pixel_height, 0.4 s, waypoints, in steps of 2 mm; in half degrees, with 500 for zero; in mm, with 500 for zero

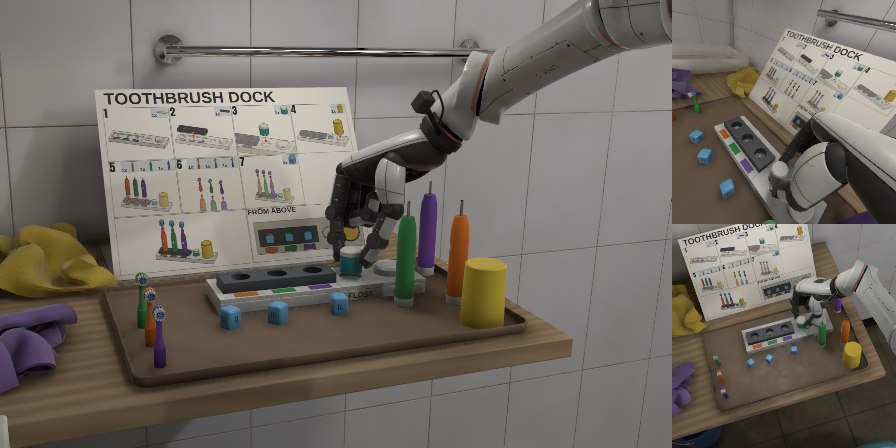R 33 327 1085, -23 94 -26, -75 0 66, 14, tips 21 42 176, 22 89 178, 9 64 89, -14 60 80, -31 59 73. Camera 1190, 1 26 97, 100 -3 0

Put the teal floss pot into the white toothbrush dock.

R352254428500500500486t501517495i502484495m500499500r500500500l501499500
